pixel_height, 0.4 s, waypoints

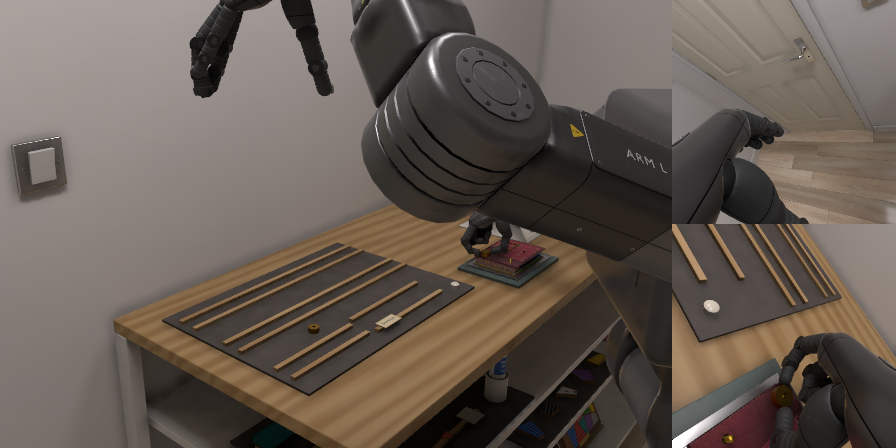R 334 610 1440, 0 100 0, -99 0 17, 10, tips 13 29 106, 24 65 108, 6 44 69, -10 41 62, -21 40 56. L -70 115 715, 0 100 0, 100 0 -9, 96, tips 15 12 123, 21 -106 124, 4 -106 125, -13 -107 122, -28 -104 102. Base. Camera 646, 0 35 94, 100 0 0

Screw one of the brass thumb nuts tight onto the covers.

R484254035500500500490t497509499i502489499m500500500r500500499l500500499 L265082531 B500500500
